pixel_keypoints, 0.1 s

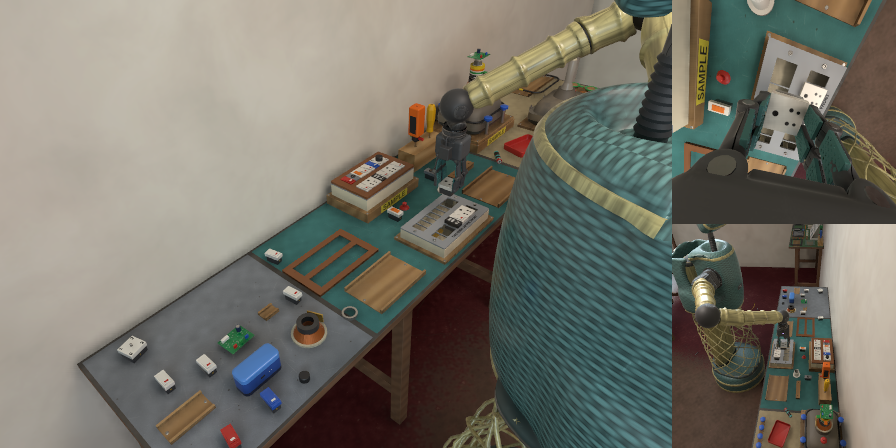R 324 -124 1415, 6 78 62, 76 37 -54, 45. Camera 933, -6 -79 -61

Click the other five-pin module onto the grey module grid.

R614401479602451478619461481
